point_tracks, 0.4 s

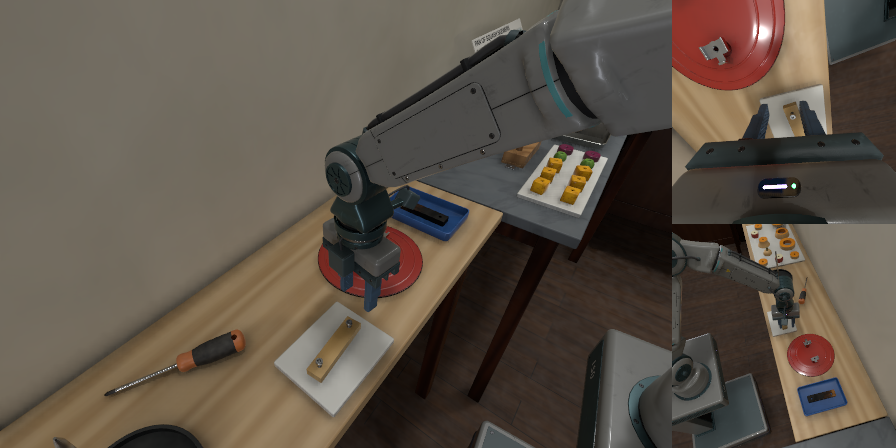R 35 107 556, 2 78 63, 65 47 -60, 44. Base. Camera 507, -2 -78 -63
0: (359.0, 233.5, 0.480)
1: (343.9, 279.8, 0.575)
2: (371.9, 303.5, 0.537)
base: (0.000, 0.000, 0.000)

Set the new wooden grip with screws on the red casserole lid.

0: (332.3, 270.3, 0.437)
1: (316.7, 317.8, 0.526)
2: (353.1, 338.6, 0.497)
